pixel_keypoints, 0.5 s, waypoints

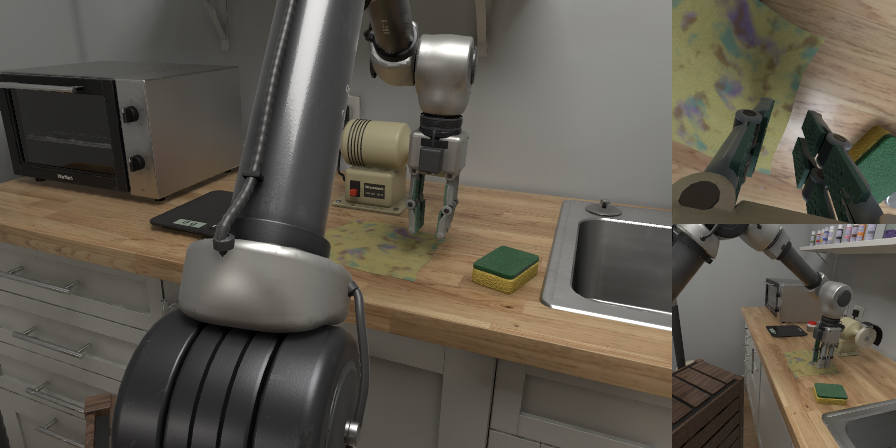R 153 -4 899, -4 93 37, 91 18 -37, 32. Camera 1289, 0 -93 -36

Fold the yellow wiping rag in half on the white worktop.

R602398506579500506610509506
